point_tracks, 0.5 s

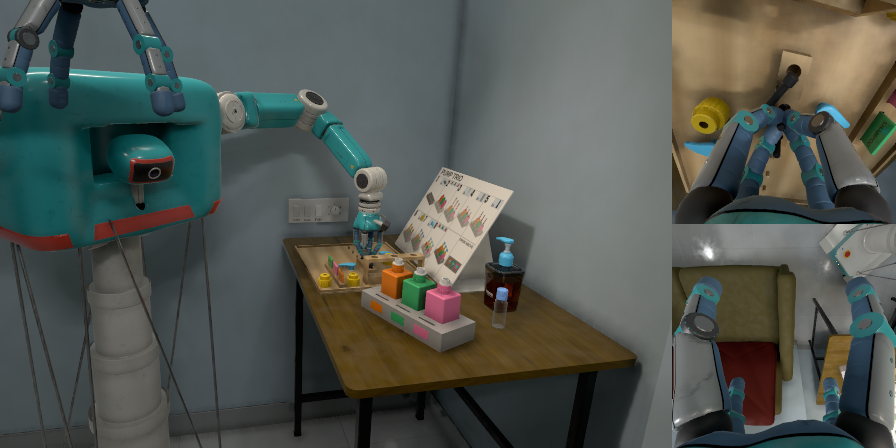R -193 -105 396, -3 97 26, 54 -20 82, 126, tips 0 -73 123, 72 0 123, 0 72 123, -72 0 123. L 88 86 1345, -3 97 26, -32 24 -92, 3, tips 0 6 123, 9 0 124, 0 -10 123, -7 0 124. Base. Camera 1222, 3 -97 -26
0: (90.3, -63.0, 0.365)
1: (8.4, 95.7, 0.336)
2: (175.4, 99.0, 0.456)
3: (0.000, -0.073, 0.123)
4: (0.072, 0.000, 0.123)
5: (0.000, 0.072, 0.123)
6: (-0.072, 0.000, 0.123)
10: (368.0, 212.1, 1.314)
11: (364.9, 254.3, 1.335)
12: (367.0, 251.9, 1.356)
13: (0.000, 0.006, 0.123)
14: (0.009, 0.000, 0.124)
15: (0.000, -0.010, 0.123)
16: (-0.007, 0.000, 0.124)
base: (0.000, 0.000, 0.000)

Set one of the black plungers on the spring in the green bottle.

0: (90.4, -63.0, 0.365)
1: (8.5, 95.6, 0.336)
2: (175.5, 99.0, 0.456)
10: (368.7, 201.2, 1.305)
11: (365.7, 243.7, 1.327)
12: (367.5, 241.7, 1.345)
13: (0.000, -0.002, 0.119)
14: (-0.006, 0.000, 0.115)
15: (0.000, 0.002, 0.116)
16: (0.009, 0.000, 0.115)
